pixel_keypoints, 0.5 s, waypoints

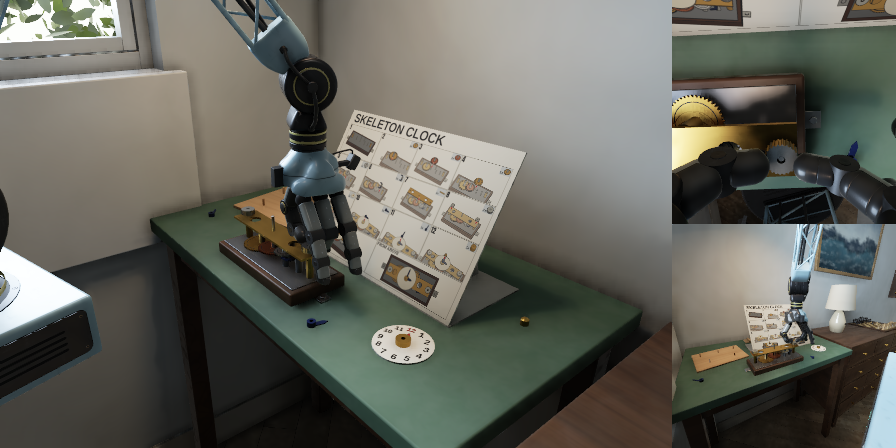R -46 38 915, -1 92 40, 53 34 -77, 18, tips 0 -23 158, 30 97 176, 0 17 160, -30 97 175. Base. Camera 494, 0 -92 -40

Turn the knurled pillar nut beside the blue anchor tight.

R471435501474529496468536506t500507497i500498500m500488494r500497501 B500500500
